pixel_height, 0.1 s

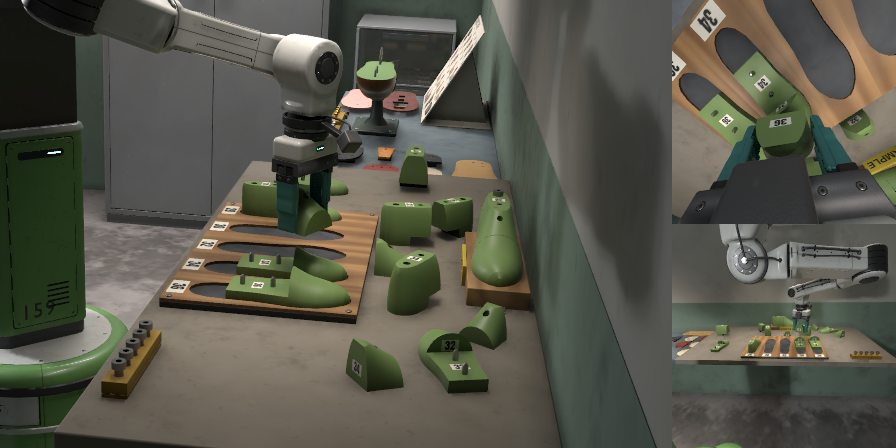R -24 465 1468, 0 100 0, 58 0 82, 64. Base. Camera 566, 2 31 95, 100 -5 0

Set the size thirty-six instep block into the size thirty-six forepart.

R284229098499468500488 B500500500
